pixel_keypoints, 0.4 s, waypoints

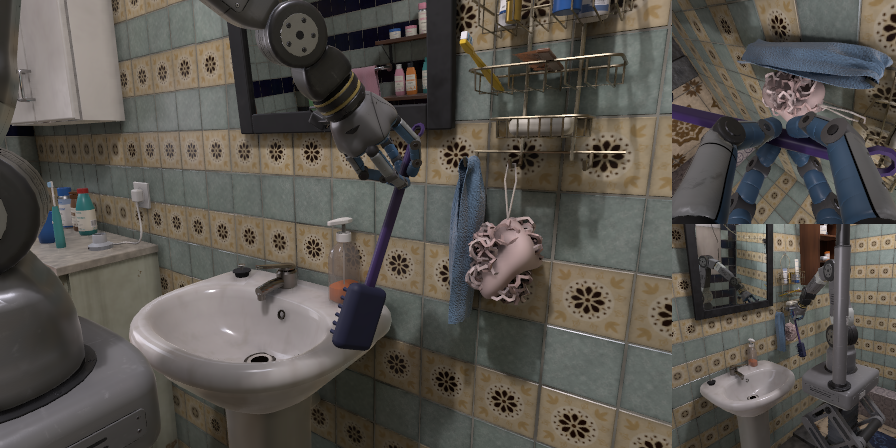R 90 -68 572, 61 59 53, 79 -44 -41, 11, tips 0 -12 122, 12 0 122, 0 13 123, -13 0 123. Camera 1142, -2 -98 -21

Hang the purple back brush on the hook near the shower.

R634328376680438373696424373t500516490i479499487m499477486r524499485
